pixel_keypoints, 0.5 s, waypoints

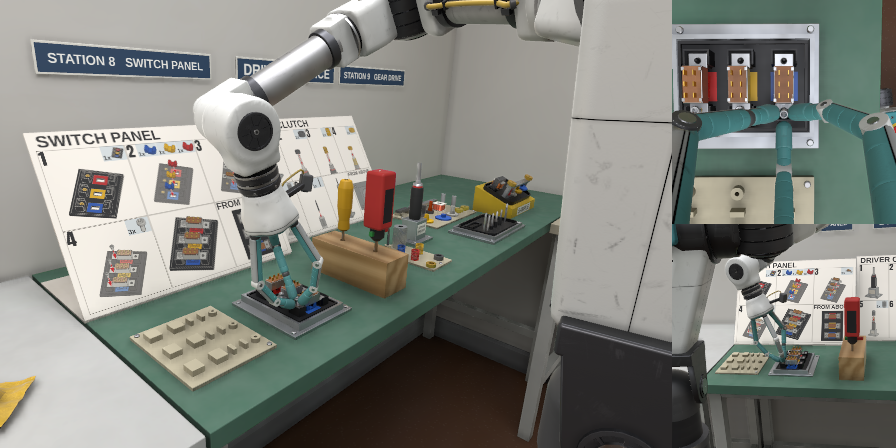R -66 119 724, 18 83 52, 33 45 -83, 7, tips 0 -11 199, 9 5 200, -7 4 199. Camera 377, 4 -95 -30

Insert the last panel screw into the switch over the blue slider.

R437520498455606495458618501t500502500i497498498m500500501
